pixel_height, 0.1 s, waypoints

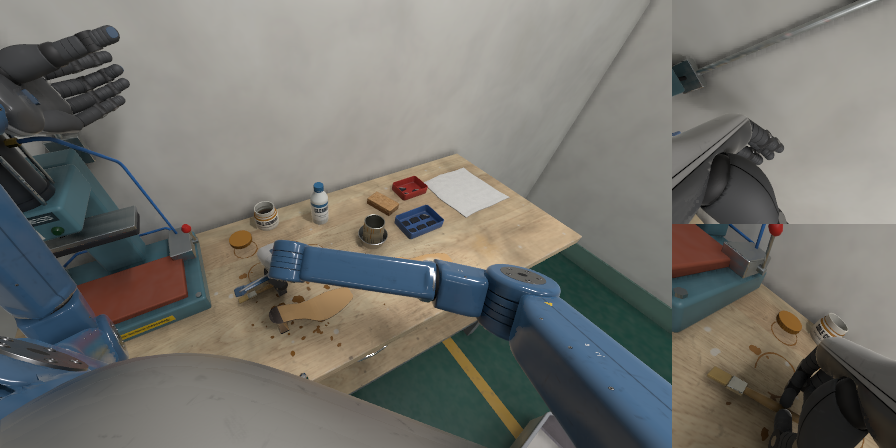R -174 712 453, -1 100 0, -45 0 89, 0, tips 24 53 154, 26 78 156, 9 63 89, -14 59 80, -31 59 73. L -389 128 536, 66 -17 73, 63 -40 -67, 136, tips 21 15 175, 30 -148 177, 6 -149 178, -18 -150 173, -40 -147 146. Camera 725, 0 71 70, 100 0 0

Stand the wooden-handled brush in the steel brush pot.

R281270065500500500500t501509496i502490495m500500500r499501499l501500500 L105050598500500500500
